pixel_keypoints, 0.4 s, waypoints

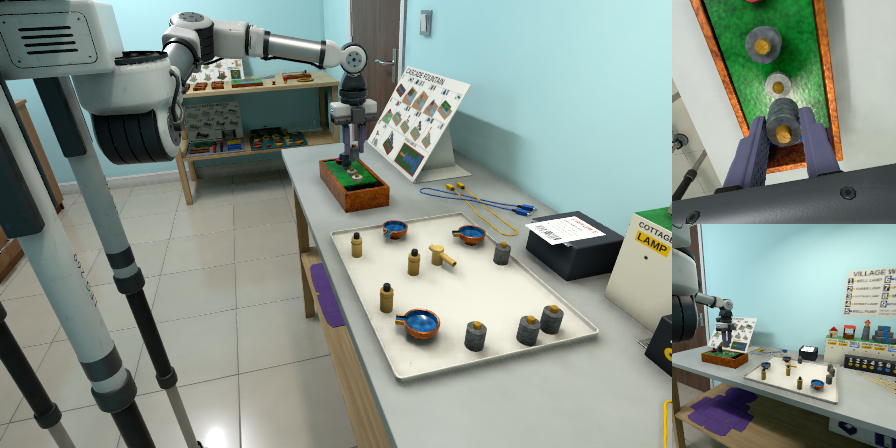R 48 -200 1051, 4 88 48, 96 -17 23, 26. Base. Camera 1262, -4 -88 -48

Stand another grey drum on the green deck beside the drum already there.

R513324517509392517520390515 B500500500
